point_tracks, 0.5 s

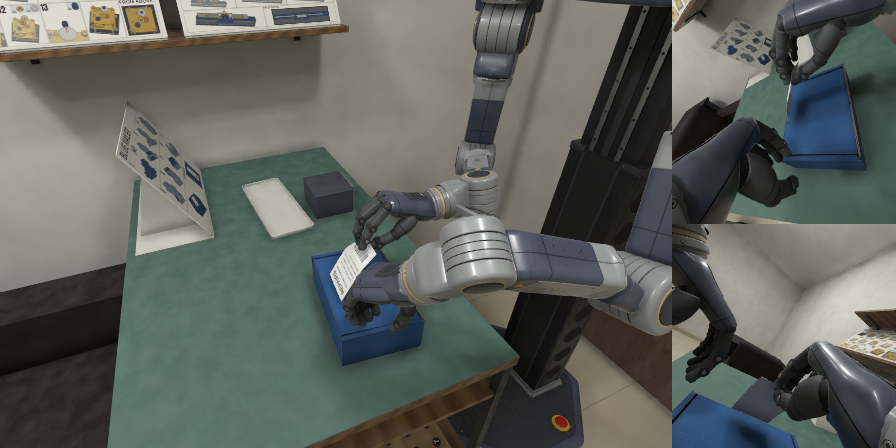R 53 36 670, -67 71 20, -69 -52 -50, 0, tips 15 40 123, 21 52 125, 5 54 124, -12 51 121, -28 50 109. L 74 146 583, 0 81 59, 71 41 -56, 26, tips 15 -26 124, 21 -67 125, 4 -68 125, -13 -68 121, -28 -70 109. Base. Camera 1387, -2 -82 -57
0: (412.8, 194.0, 0.646)
1: (368.4, 245.7, 0.675)
2: (361.1, 240.2, 0.665)
3: (0.015, 0.040, 0.123)
4: (0.021, 0.052, 0.125)
5: (0.005, 0.054, 0.124)
6: (-0.012, 0.051, 0.121)
7: (-0.028, 0.050, 0.109)
10: (389.5, 259.4, 0.512)
11: (394.9, 325.7, 0.570)
12: (371.5, 309.2, 0.596)
13: (0.015, -0.026, 0.124)
14: (0.021, -0.067, 0.125)
15: (0.004, -0.068, 0.125)
16: (-0.013, -0.068, 0.121)
17: (-0.028, -0.070, 0.109)
base: (0.000, 0.000, 0.000)

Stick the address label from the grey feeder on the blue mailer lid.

0: (417.9, 205.2, 0.664)
1: (374.5, 255.2, 0.692)
2: (367.4, 249.9, 0.683)
3: (0.014, 0.043, 0.122)
4: (0.020, 0.049, 0.124)
5: (0.005, 0.052, 0.124)
6: (-0.013, 0.051, 0.121)
10: (389.7, 259.4, 0.512)
11: (395.1, 325.8, 0.570)
12: (371.5, 309.1, 0.596)
13: (0.015, -0.025, 0.124)
15: (0.004, -0.067, 0.125)
